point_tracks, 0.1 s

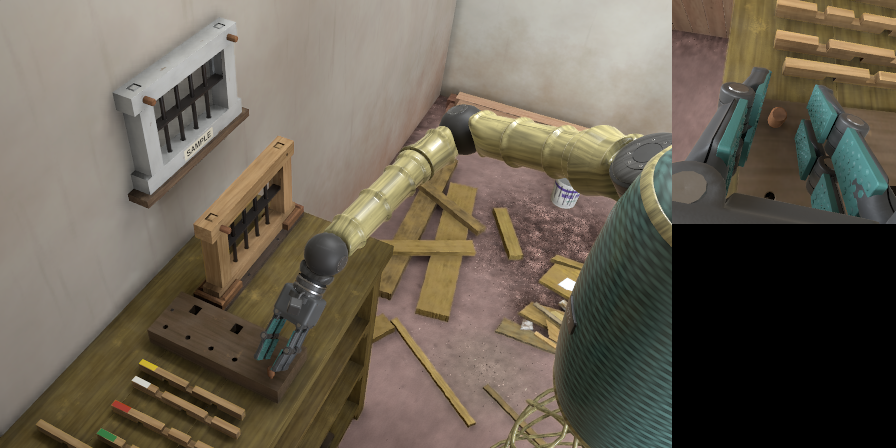R -124 265 1322, -45 89 7, -80 -44 41, 33. Base. Camera 1214, 4 -72 -69
0: (300.0, 302.6, 1.314)
1: (283.1, 362.3, 1.312)
2: (263.1, 348.6, 1.333)
base: (0.000, 0.000, 0.000)

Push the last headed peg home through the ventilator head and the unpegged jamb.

0: (296.3, 310.4, 1.315)
1: (279.3, 370.0, 1.313)
2: (259.4, 356.2, 1.334)
